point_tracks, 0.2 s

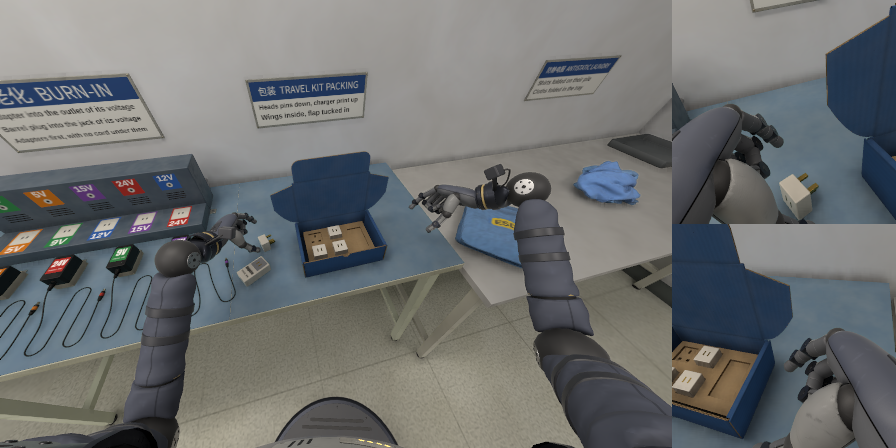R 231 -22 605, -64 64 41, -26 -69 67, 50, tips 15 2 125, 15 92 126, 7 43 74, -10 41 66, -21 39 60. L -232 30 638, 44 30 85, 26 86 -44, 52, tips 15 -1 124, 15 -92 125, 6 -43 74, -10 -40 66, -21 -39 59. Head 1 46. Camera 587, 0 -70 -72
0: (459.5, 183.1, 0.555)
1: (427.7, 224.0, 0.581)
2: (414.1, 206.6, 0.628)
3: (0.015, 0.002, 0.125)
4: (0.015, 0.092, 0.126)
5: (0.007, 0.043, 0.074)
6: (-0.010, 0.041, 0.066)
7: (-0.021, 0.039, 0.060)
10: (216.1, 220.4, 0.537)
11: (254.8, 244.9, 0.622)
12: (252.2, 222.7, 0.654)
13: (0.015, -0.001, 0.124)
14: (0.015, -0.092, 0.125)
15: (0.006, -0.043, 0.074)
16: (-0.010, -0.040, 0.066)
17: (-0.021, -0.039, 0.059)
head: (0.025, 0.801)

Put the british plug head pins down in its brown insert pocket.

0: (459.5, 183.1, 0.555)
1: (427.7, 224.0, 0.581)
2: (414.2, 206.7, 0.628)
4: (0.015, 0.092, 0.125)
7: (-0.021, 0.039, 0.059)
10: (210.5, 220.4, 0.549)
11: (252.4, 242.5, 0.630)
12: (247.4, 222.4, 0.666)
14: (0.015, -0.093, 0.125)
16: (-0.010, -0.040, 0.065)
17: (-0.022, -0.039, 0.059)
